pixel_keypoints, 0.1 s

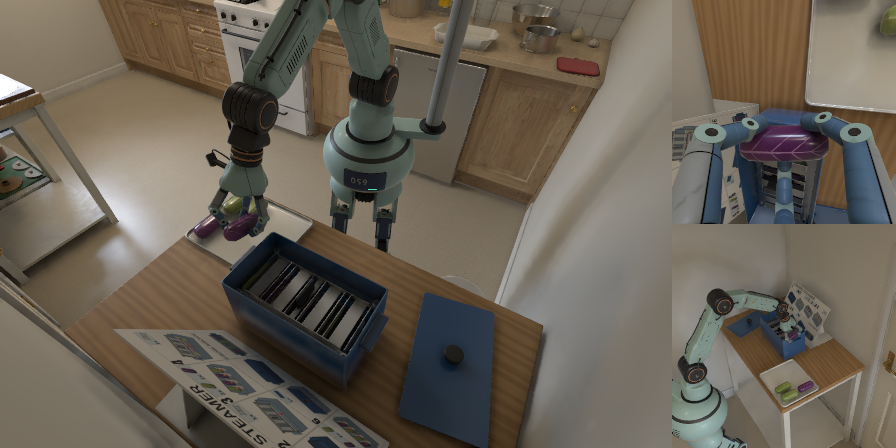R -206 -1 745, -22 81 54, 85 -12 52, 47, tips 0 -30 146, 27 14 145, -29 18 146. Base. Camera 750, 0 -69 -72

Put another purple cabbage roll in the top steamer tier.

R416449439401521471425513458t500502500i497500499m506496498 B500500500
